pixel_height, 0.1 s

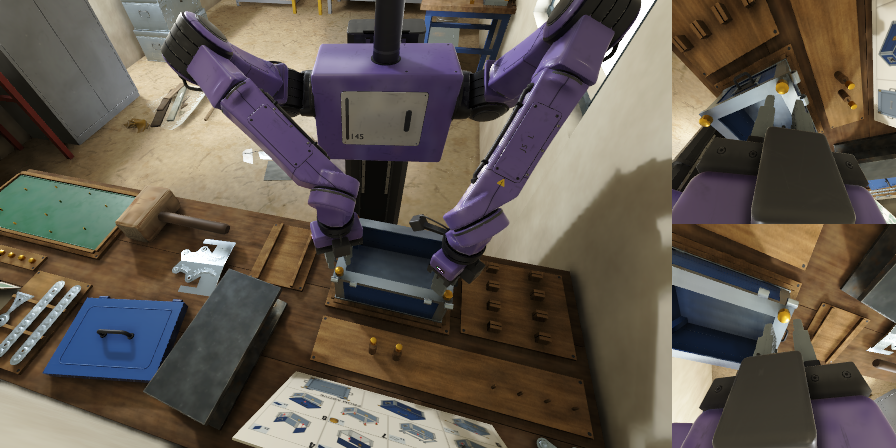R -21 598 375, 0 100 0, -97 0 -25, 27. L 198 597 311, -1 100 0, -78 0 -62, 27. Base. Camera 765, -3 78 62, 100 4 0

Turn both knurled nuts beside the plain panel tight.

R337258167 L447283167500486499500 B500500500
